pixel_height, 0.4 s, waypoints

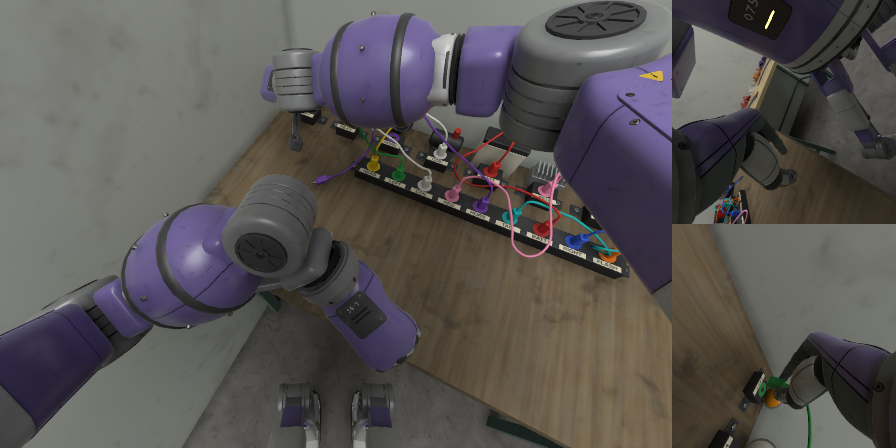R -77 391 500, 35 71 61, -88 3 47, 2, tips 15 35 124, 16 58 125, 7 45 63, -10 43 56. L 68 388 50, 38 91 16, -55 8 83, 15, tips 15 -26 124, 15 -67 126, 6 -44 75, -10 -40 66. Base. Head 0 62. Camera 483, 0 88 47, 100 0 0

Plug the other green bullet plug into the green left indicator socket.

R306092069521497493499t502518493i503483493m500500500r500501499 L386328095500500500499t500500500i500500500m500500500r500500500 B500500500
